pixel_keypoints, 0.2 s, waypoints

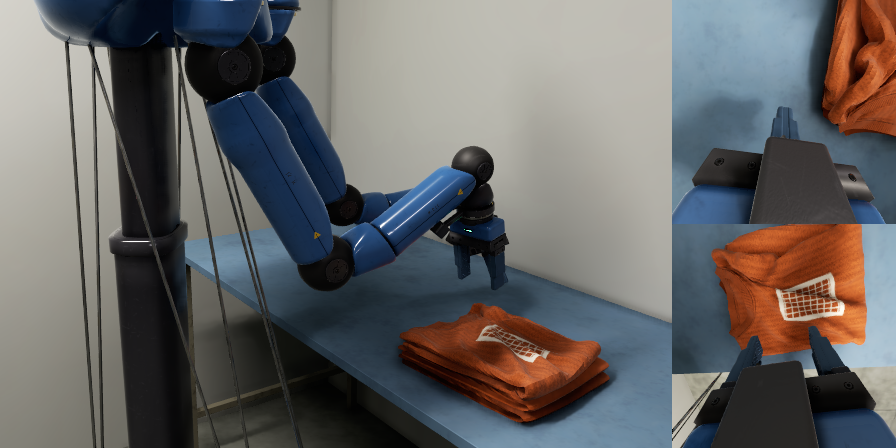R 278 100 1311, 15 91 39, 66 20 -72, 68. L 388 131 1608, 31 94 -15, -77 16 -62, 0. Base. Camera 1435, 1 -97 -26

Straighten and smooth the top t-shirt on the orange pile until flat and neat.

R638492500623567502662585499 B500500500
